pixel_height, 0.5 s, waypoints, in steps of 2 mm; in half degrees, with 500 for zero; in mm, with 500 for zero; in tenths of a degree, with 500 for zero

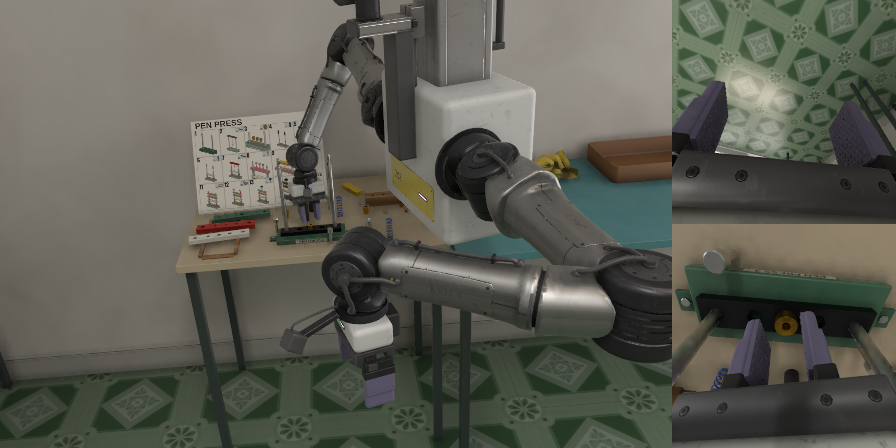R -139 800 1663, 4 99 -13, -96 0 -29, 31. L -5 580 702, 0 100 0, -30 0 95, 94. Base. Camera 1628, -4 45 89, 100 8 0

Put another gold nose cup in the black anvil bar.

R309213416500500500500 L362329559 B500500500
